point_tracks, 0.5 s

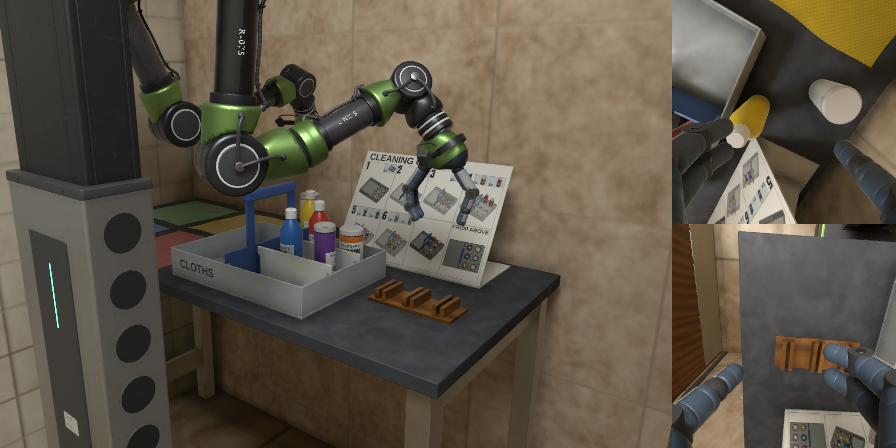R 188 -17 1038, 0 96 27, -87 -13 47, 66, tips 0 -42 145, 12 41 146, -12 41 146. L -84 -167 1580, -1 96 26, 26 -25 93, 84, tips 0 51 145, 12 -50 146, -12 -50 146. Base. Camera 489, 0 -96 -26
0: (441.3, 148.1, 1.005)
1: (460.7, 216.6, 1.017)
2: (415.7, 210.7, 1.058)
3: (0.000, -0.042, 0.145)
4: (0.012, 0.041, 0.146)
5: (-0.012, 0.041, 0.146)
10: (304.9, 119.6, 1.548)
11: (310.6, 160.4, 1.629)
12: (299.1, 166.1, 1.531)
13: (0.000, 0.051, 0.145)
14: (0.012, -0.050, 0.146)
15: (-0.012, -0.050, 0.146)
base: (0.000, 0.000, 0.000)

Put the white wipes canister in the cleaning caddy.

0: (441.3, 148.1, 1.006)
1: (460.8, 216.6, 1.018)
2: (415.5, 210.6, 1.058)
3: (0.000, -0.043, 0.145)
10: (307.6, 133.6, 1.638)
11: (311.4, 171.5, 1.720)
12: (304.2, 177.9, 1.620)
13: (0.000, 0.052, 0.145)
15: (-0.012, -0.051, 0.146)
